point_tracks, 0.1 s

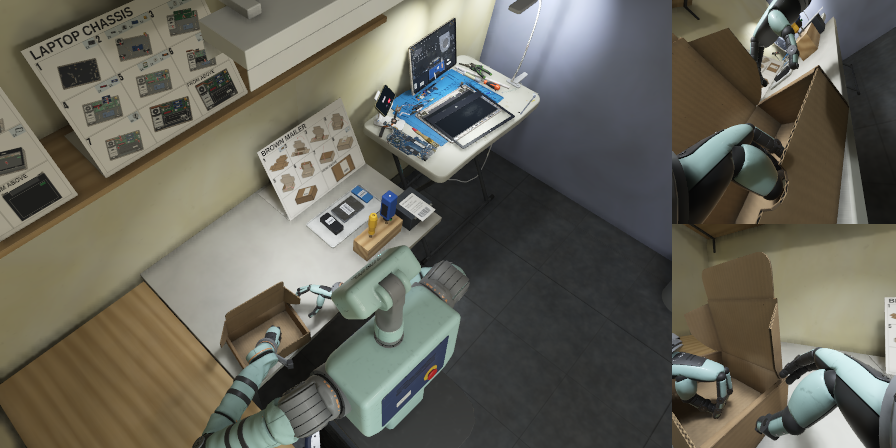R -104 267 1668, -62 73 29, -71 -67 20, 54, tips 13 6 105, 17 72 106, 4 73 105. L -192 380 1681, 0 46 89, -5 89 -46, 0, tips 12 -38 99, 20 -41 104, 3 -37 103. Base. Camera 1597, 1 -59 -81
0: (325.4, 279.8, 1.634)
1: (310.7, 314.2, 1.661)
2: (294.6, 298.0, 1.675)
3: (0.013, 0.006, 0.105)
4: (0.017, 0.072, 0.106)
5: (0.004, 0.073, 0.105)
10: (271.5, 330.3, 1.574)
11: (275.3, 343.6, 1.676)
12: (275.9, 337.4, 1.685)
13: (0.012, -0.038, 0.099)
14: (0.020, -0.041, 0.104)
15: (0.003, -0.037, 0.103)
base: (0.000, 0.000, 0.000)

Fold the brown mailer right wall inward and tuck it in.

0: (324.5, 279.7, 1.628)
1: (309.6, 314.1, 1.656)
2: (293.9, 298.3, 1.670)
4: (0.018, 0.068, 0.106)
5: (0.003, 0.072, 0.105)
10: (271.6, 331.5, 1.582)
11: (275.3, 345.0, 1.683)
12: (276.0, 338.8, 1.692)
13: (0.008, -0.036, 0.099)
14: (0.022, -0.049, 0.107)
15: (0.003, -0.041, 0.105)
